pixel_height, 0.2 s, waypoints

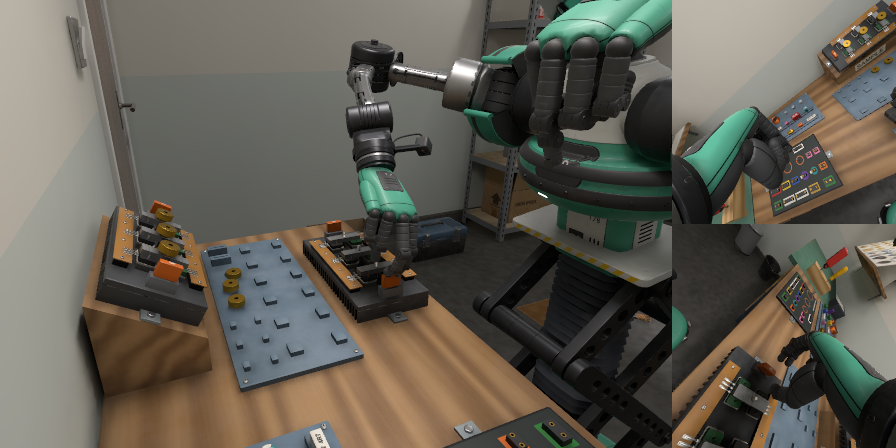R 72 301 589, -18 98 -10, 41 -1 -91, 36, tips 15 21 124, 23 72 125, 7 73 125, -10 40 66, -21 39 59. L 182 82 356, 0 100 0, 93 0 38, 0, tips 21 -44 81, 17 -48 125, 6 -43 74, -10 -40 66, -22 -38 60. Base. Camera 387, 0 38 93, 100 0 0

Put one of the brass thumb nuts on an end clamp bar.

R348255095501496498501t500499500i500500500m500500500r500500499l500500499 L556151306t500500500i500500500m500500500r500500500l500500500 B500500500
